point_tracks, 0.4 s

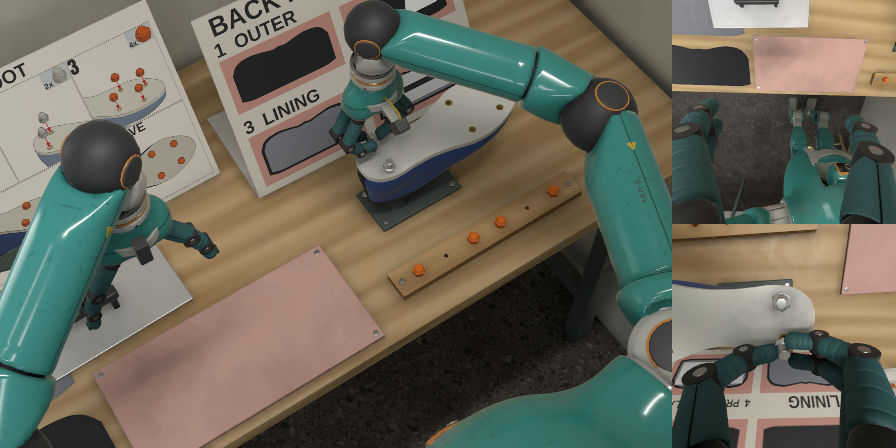R 53 -118 1515, 3 52 85, -85 47 -26, 7, tips 0 -14 130, 12 8 131, -12 11 131. L -207 62 1177, 4 52 85, 86 -46 24, 126, tips 0 75 145, 12 -74 147, -12 -74 147. Base. Camera 1386, -4 -52 -85
0: (371.8, 86.9, 1.413)
1: (379.7, 135.9, 1.519)
2: (363.9, 144.3, 1.512)
3: (0.000, -0.014, 0.130)
4: (0.012, 0.008, 0.131)
5: (-0.012, 0.011, 0.131)
10: (125.7, 222.5, 1.075)
11: (206.2, 248.0, 1.195)
12: (88.0, 310.2, 1.159)
13: (0.000, 0.075, 0.145)
14: (0.012, -0.074, 0.147)
15: (-0.012, -0.074, 0.147)
base: (0.000, 0.000, 0.000)

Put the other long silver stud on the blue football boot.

0: (372.0, 92.3, 1.423)
1: (377.8, 141.5, 1.528)
2: (366.1, 147.8, 1.523)
3: (0.000, -0.011, 0.128)
4: (0.012, 0.007, 0.130)
5: (-0.012, 0.007, 0.129)
10: (125.7, 222.5, 1.074)
11: (206.2, 248.0, 1.195)
12: (87.9, 310.2, 1.159)
